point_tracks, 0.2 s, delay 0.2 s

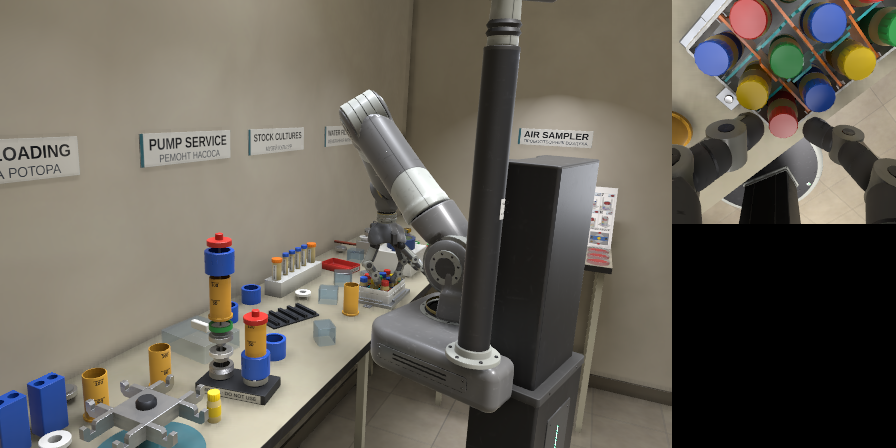R 153 163 1605, 1 97 23, 95 -8 31, 29, tips 0 -28 176, 30 122 159, 0 25 178, -30 124 158. Base. Camera 595, 3 -98 -22
0: (385.2, 238.2, 1.578)
1: (377.1, 276.7, 1.598)
2: (391.9, 274.9, 1.613)
3: (0.000, -0.028, 0.176)
4: (0.030, 0.122, 0.159)
5: (0.000, 0.025, 0.178)
6: (-0.030, 0.124, 0.158)
base: (0.000, 0.000, 0.000)

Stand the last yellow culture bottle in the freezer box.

0: (379.6, 223.5, 1.547)
1: (370.4, 263.1, 1.565)
2: (387.4, 261.1, 1.584)
3: (0.000, -0.031, 0.176)
4: (0.030, 0.125, 0.157)
5: (0.000, 0.029, 0.178)
6: (-0.030, 0.124, 0.157)
